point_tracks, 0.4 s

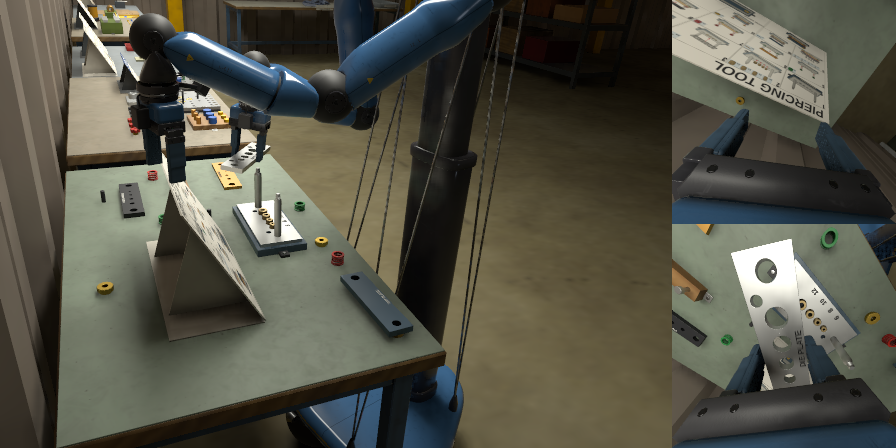R -231 -182 1435, -15 90 41, 97 21 -12, 56. L -310 -104 998, -5 89 44, 61 38 -69, 94. Base. Camera 691, 5 -89 -44
0: (250.1, 107.7, 1.385)
1: (232.6, 150.2, 1.439)
2: (260.2, 156.0, 1.430)
10: (158.2, 99.7, 0.945)
11: (177.3, 175.4, 0.959)
12: (152.3, 156.2, 1.038)
base: (0.000, 0.000, 0.000)

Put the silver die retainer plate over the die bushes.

0: (259.5, 116.1, 1.372)
1: (245.8, 161.1, 1.420)
2: (271.5, 162.2, 1.427)
10: (158.7, 99.5, 0.945)
11: (177.7, 175.3, 0.959)
12: (152.6, 156.0, 1.038)
base: (0.000, 0.000, 0.001)
